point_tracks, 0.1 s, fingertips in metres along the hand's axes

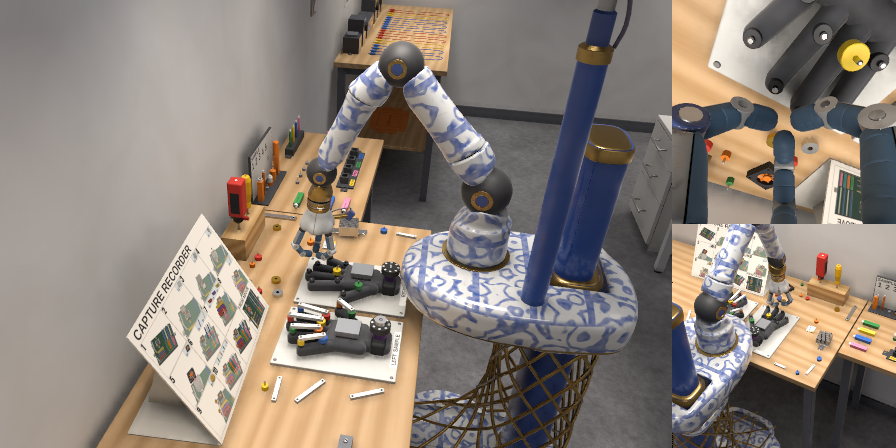R -57 83 1612, -9 83 55, -18 53 -83, 13, tips 0 -14 132, 12 7 132, -12 7 132. Base. Camera 1013, 3 -84 -54
0: (316.8, 216.3, 1.545)
1: (314.7, 250.8, 1.625)
2: (312.2, 257.9, 1.598)
3 thumb: (0.000, -0.014, 0.132)
4 index: (0.012, 0.007, 0.132)
5 middle: (-0.012, 0.007, 0.132)
base: (0.000, 0.000, 0.000)

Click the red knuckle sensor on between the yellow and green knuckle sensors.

0: (300.2, 214.2, 1.571)
1: (295.5, 247.1, 1.652)
2: (294.1, 254.6, 1.625)
3 thumb: (0.000, -0.015, 0.132)
